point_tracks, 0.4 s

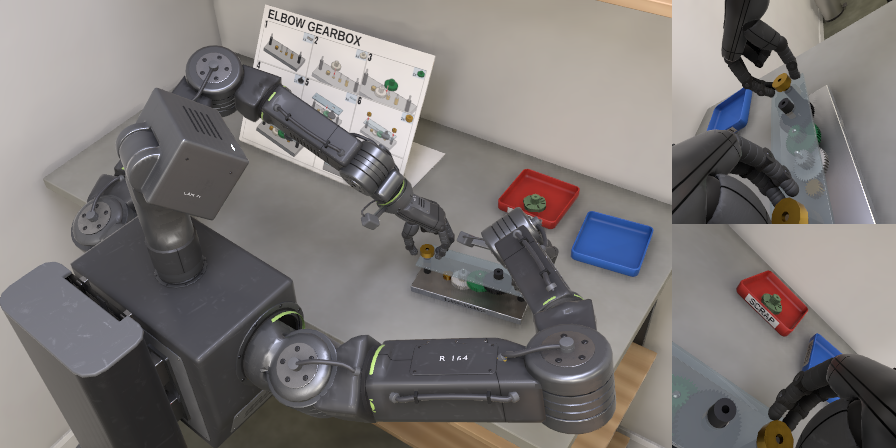R 311 87 1307, 7 73 68, 57 -59 57, 28, tips 11 19 105, 21 59 105, 6 60 105, -8 35 50, -18 34 45. L 158 47 1371, 8 72 69, -99 -1 12, 29, tips 11 -18 104, 20 -59 105, 5 -60 106, -8 -33 51, -19 -34 46. Base. Camera 1909, -8 -72 -69
0: (528.8, 222.7, 1.226)
1: (515.8, 284.7, 1.294)
2: (528.2, 266.7, 1.321)
3: (0.011, 0.019, 0.105)
4: (0.021, 0.059, 0.105)
5: (0.006, 0.060, 0.105)
6: (-0.008, 0.035, 0.050)
7: (-0.018, 0.034, 0.045)
10: (426.0, 198.5, 1.289)
11: (411.5, 249.6, 1.374)
12: (440.0, 249.9, 1.368)
13: (0.011, -0.018, 0.104)
14: (0.020, -0.059, 0.105)
15: (0.005, -0.060, 0.106)
16: (-0.008, -0.033, 0.051)
17: (-0.019, -0.034, 0.046)
base: (0.000, 0.000, 0.000)

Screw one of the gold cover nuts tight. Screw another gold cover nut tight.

0: (529.4, 223.0, 1.226)
1: (530.2, 285.2, 1.291)
2: (516.4, 265.8, 1.325)
3: (0.012, 0.019, 0.105)
4: (0.020, 0.059, 0.105)
5: (0.005, 0.060, 0.105)
6: (-0.008, 0.034, 0.054)
7: (-0.018, 0.033, 0.048)
10: (426.0, 197.5, 1.289)
11: (418.1, 256.7, 1.360)
12: (434.8, 240.9, 1.384)
13: (0.012, -0.019, 0.105)
16: (-0.008, -0.034, 0.055)
17: (-0.018, -0.033, 0.049)
